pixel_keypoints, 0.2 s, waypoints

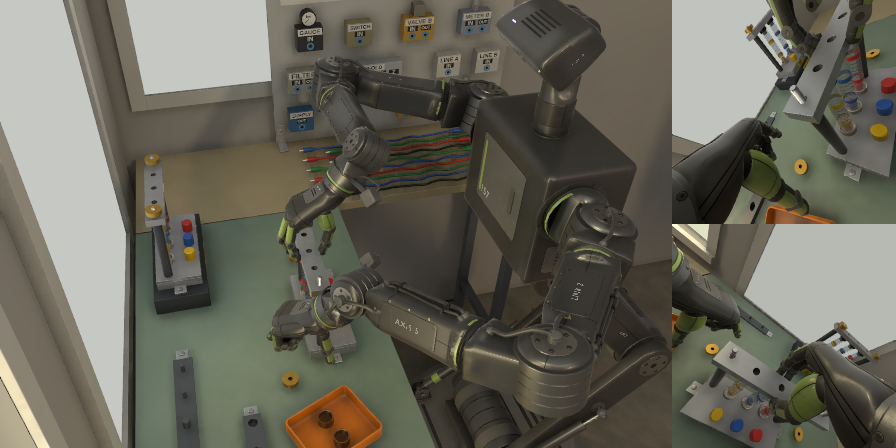R -52 49 1182, -3 79 62, -97 12 -21, 31, tips 15 22 124, 24 67 126, 6 68 125, -10 43 56, -22 42 51. L -62 213 1112, -3 77 63, 91 29 -30, 69, tips 15 10 124, 16 -105 124, 6 -44 79, -10 -41 66, -22 -39 60. Base. Camera 959, 0 -78 -63

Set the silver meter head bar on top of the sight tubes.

R471460500481535498462540501t502521495i499489497m499490497r500500500l501500500 L463609500487696499440667501t500502500i500499500m501500496r500500499l501500499 B500500500
